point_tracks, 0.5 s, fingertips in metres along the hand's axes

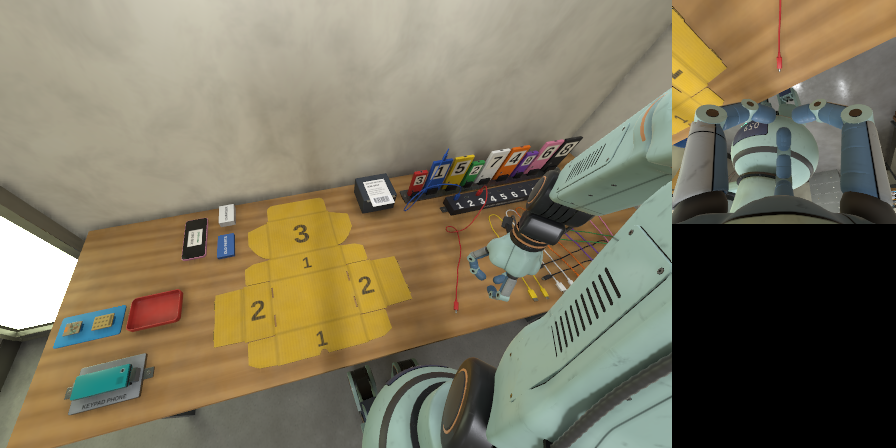R 350 137 586, -5 71 71, 70 53 -48, 21, tips 0 -19 132, 16 9 132, -16 9 133. Base. Camera 1509, 0 -58 -81
0: (516.4, 249.6, 0.502)
1: (479.0, 277.1, 0.597)
2: (496.7, 288.7, 0.576)
3 thumb: (0.000, -0.019, 0.132)
4 index: (0.016, 0.009, 0.132)
5 middle: (-0.016, 0.009, 0.133)
base: (0.000, 0.000, 0.000)

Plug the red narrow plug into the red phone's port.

0: (516.8, 249.5, 0.502)
1: (479.3, 277.0, 0.597)
2: (497.0, 288.6, 0.577)
base: (0.004, 0.011, 0.000)
